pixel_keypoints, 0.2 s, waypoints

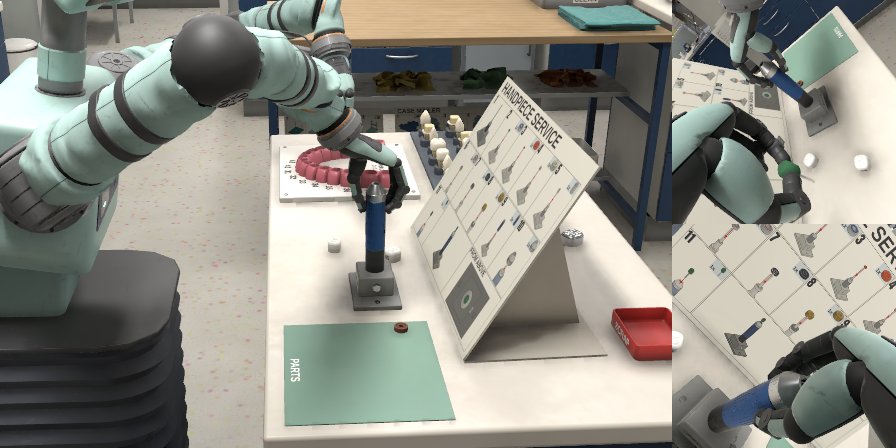R 56 -28 1304, 0 91 41, 99 -5 12, 23, tips 13 21 104, 20 57 105, 6 57 105. L 2 -152 1477, 1 92 40, -40 -37 84, 4, tips 15 -27 90, 16 -48 92, 5 -38 54. Base. Camera 642, 0 -91 -40

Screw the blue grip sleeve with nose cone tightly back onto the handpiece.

R540349501529468504548471496t502514496i499492498m499494497 L500248500499356499503360501t500497499i500504498m500500500 B500500500
